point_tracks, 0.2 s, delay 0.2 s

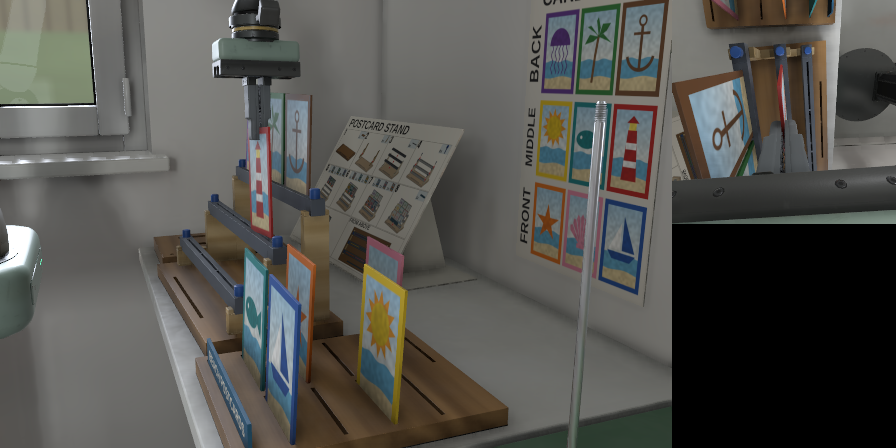R -107 -128 898, 2 99 13, -92 7 -39, 2. Base. Camera 348, 0 -98 -22
0: (254.7, 41.0, 0.883)
1: (265.0, 130.4, 0.903)
2: (249.9, 130.5, 0.894)
base: (0.000, 0.000, 0.000)

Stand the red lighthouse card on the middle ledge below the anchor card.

0: (255.6, 45.3, 0.878)
1: (264.9, 135.0, 0.902)
2: (250.9, 135.2, 0.894)
